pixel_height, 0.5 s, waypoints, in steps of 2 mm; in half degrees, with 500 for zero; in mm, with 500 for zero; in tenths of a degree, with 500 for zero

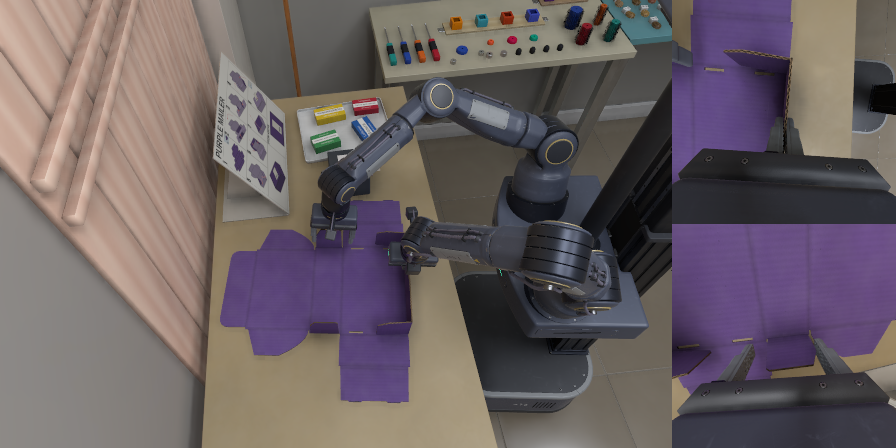R -67 1081 707, -10 99 0, -99 -11 3, 86. L 122 1080 618, -5 96 26, 100 6 -3, 3. Base. Camera 1928, -4 82 57, 100 5 0

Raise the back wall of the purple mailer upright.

R343231437500501494499 L406264424500500500497 B500500500
